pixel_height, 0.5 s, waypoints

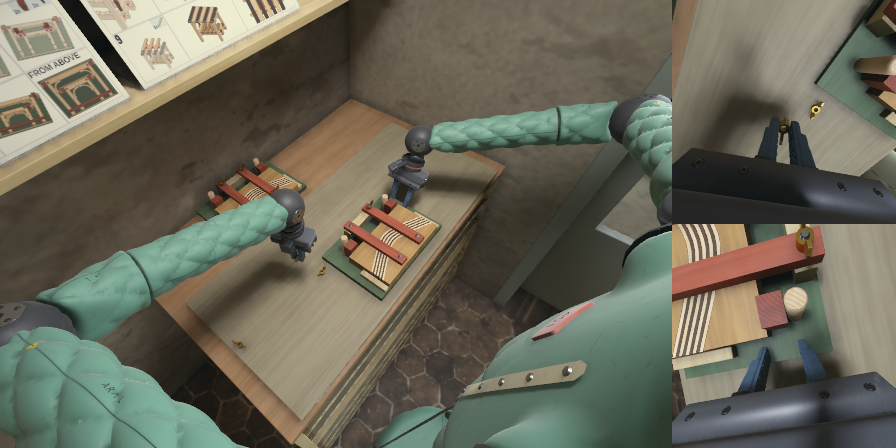R 160 869 742, -24 93 -29, -77 0 64, 40. L -148 816 510, 0 100 0, 93 0 -36, 15. Base. Camera 914, -4 80 60, 100 5 0

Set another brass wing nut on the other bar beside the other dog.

R398202035501501499501 L336224128500500500486
